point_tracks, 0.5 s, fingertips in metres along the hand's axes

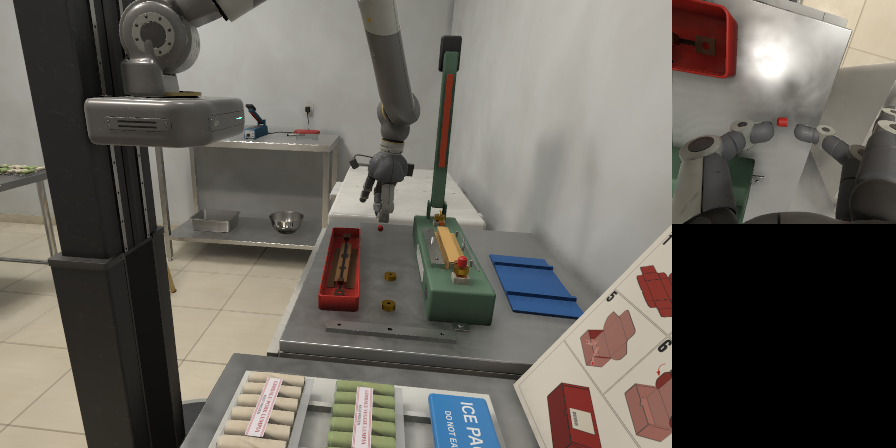R 115 -18 1105, -13 93 34, -6 -35 93, 24, tips 0 -24 158, 30 123 159, 0 23 160, -30 125 157. Base. Camera 366, 3 -95 -32
0: (386.1, 172.3, 1.064)
1: (379.5, 219.0, 1.085)
2: (376.9, 213.5, 1.126)
3 thumb: (0.000, -0.024, 0.158)
4 index: (0.030, 0.123, 0.159)
5 middle: (0.000, 0.023, 0.160)
6 ring: (-0.030, 0.125, 0.157)
base: (0.000, 0.000, 0.000)

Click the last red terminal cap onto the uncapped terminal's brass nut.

0: (375.5, 165.0, 1.059)
1: (368.9, 212.0, 1.080)
2: (374.9, 207.9, 1.117)
4 index: (0.030, 0.125, 0.156)
5 middle: (0.000, 0.023, 0.159)
6 ring: (-0.030, 0.124, 0.157)
